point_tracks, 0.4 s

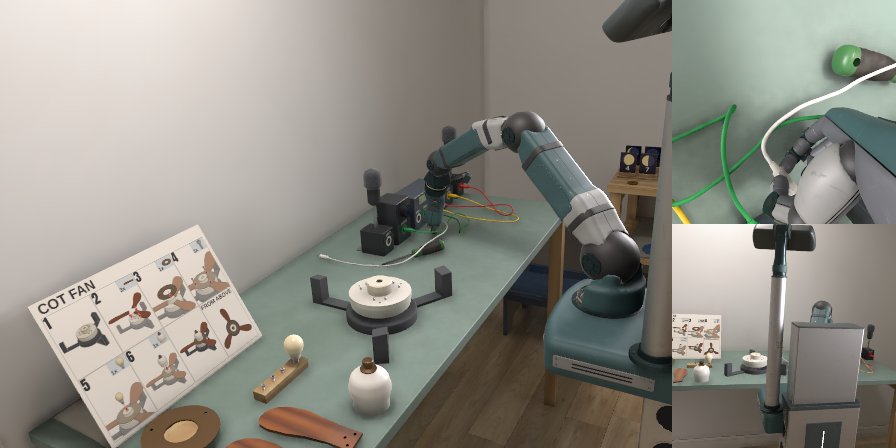R 309 -8 1884, 11 28 95, -24 94 -25, 0, tips 18 36 106, 18 57 108, 6 45 63. Base. Camera 746, -10 -93 -37
0: (435.5, 208.8, 1.770)
1: (434.3, 217.4, 1.887)
2: (433.1, 223.4, 1.882)
3: (0.018, 0.036, 0.106)
4: (0.018, 0.057, 0.108)
5: (0.006, 0.045, 0.063)
base: (0.000, 0.000, 0.000)

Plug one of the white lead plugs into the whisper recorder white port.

0: (432.1, 206.8, 1.777)
1: (432.6, 217.6, 1.891)
2: (431.4, 223.5, 1.885)
3: (0.019, 0.044, 0.102)
4: (0.020, 0.049, 0.104)
